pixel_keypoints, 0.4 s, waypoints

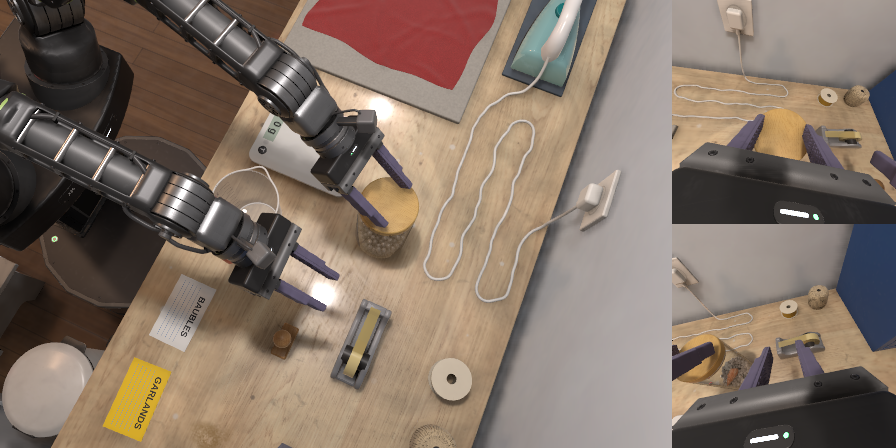R -20 100 820, 66 47 58, -39 88 -27, 40. L 89 -38 864, 60 57 57, -53 81 -24, 66. Camera 1015, 0 -29 -96

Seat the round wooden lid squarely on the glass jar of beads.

R428543499492568498477621498 L510388485540493486567429487
